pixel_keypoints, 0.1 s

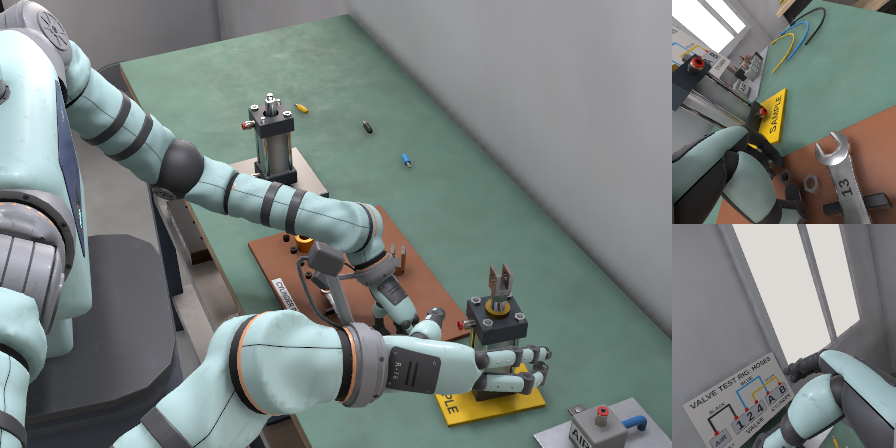R 128 96 798, 57 -16 81, 80 32 -50, 81, tips 13 -10 103, 18 89 104, 3 90 105. L 94 187 1461, 3 78 62, -75 -39 53, 13, tips 15 -21 90, 14 -58 91, 6 -36 63. Base. Camera 1066, -3 -78 -62

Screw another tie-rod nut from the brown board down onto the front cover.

R578728500598633500702700500 L560594501552672501565685503t500495500i500504501m500500500
